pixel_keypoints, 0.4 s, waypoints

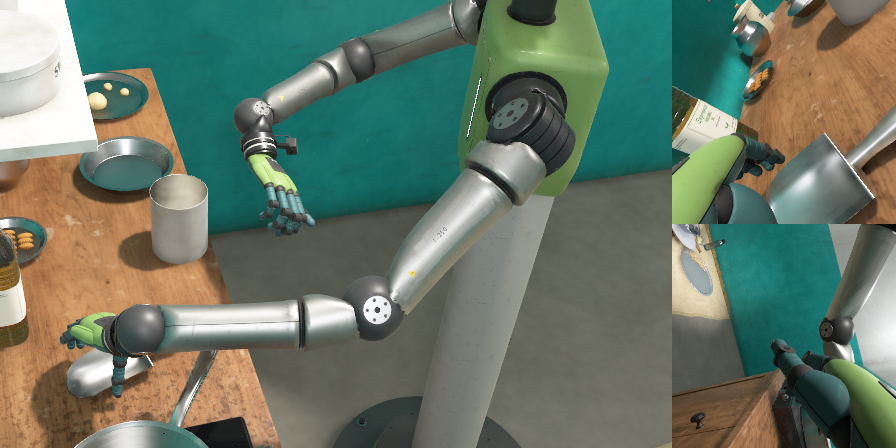R -123 16 1621, -28 96 0, 74 22 -64, 0, tips 65 96 80, 23 80 105, 5 84 111, -13 78 106, -31 69 92. L -378 227 1465, -29 75 59, 57 63 -52, 96, tips 15 10 124, 21 -102 125, 4 -103 125, -13 -104 122, -28 -102 103. Camera 1179, 9 -77 -64

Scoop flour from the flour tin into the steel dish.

Rt500500500i500501500m500500500r500500500l500500500 L279640506283753507253679505t500500500i500499500m500500500l500500500
